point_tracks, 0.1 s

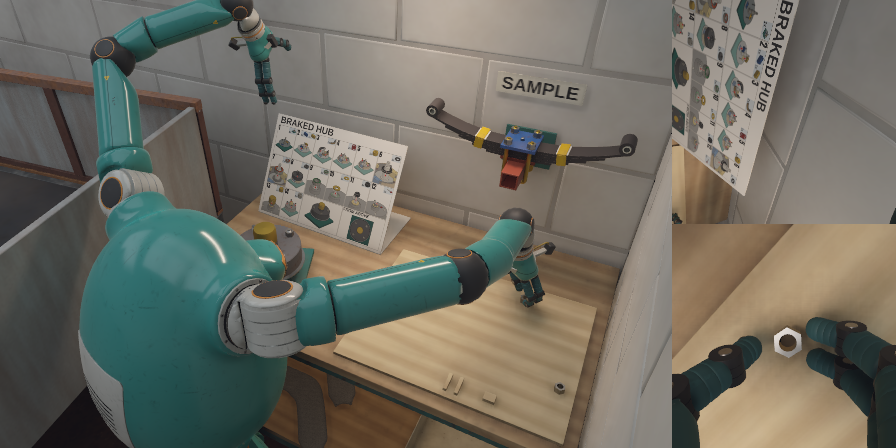R 453 165 1359, 29 70 65, 32 57 -76, 29, tips 0 -24 146, 12 22 147, -12 23 146. L -146 -388 1460, 32 44 84, 24 -90 38, 126, tips 0 86 138, 12 -85 140, -12 -86 139. Base. Camera 1010, -4 -79 -61
0: (519.5, 258.6, 1.281)
1: (517.8, 284.9, 1.377)
2: (529.4, 298.4, 1.340)
3: (0.000, -0.024, 0.146)
4: (0.012, 0.022, 0.147)
5: (-0.012, 0.023, 0.146)
10: (258.2, 39.7, 1.359)
11: (285.9, 50.6, 1.487)
12: (270.4, 95.6, 1.432)
13: (0.000, 0.086, 0.138)
14: (0.012, -0.085, 0.140)
15: (-0.012, -0.086, 0.139)
base: (0.000, 0.000, 0.000)

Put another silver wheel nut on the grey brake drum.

0: (519.0, 261.9, 1.285)
1: (517.5, 287.8, 1.382)
2: (529.1, 301.4, 1.345)
3: (0.000, -0.023, 0.146)
4: (0.012, 0.023, 0.147)
5: (-0.012, 0.023, 0.147)
10: (258.2, 39.8, 1.359)
11: (285.9, 50.7, 1.488)
12: (270.4, 95.7, 1.433)
13: (0.000, 0.087, 0.139)
14: (0.012, -0.084, 0.140)
15: (-0.012, -0.086, 0.140)
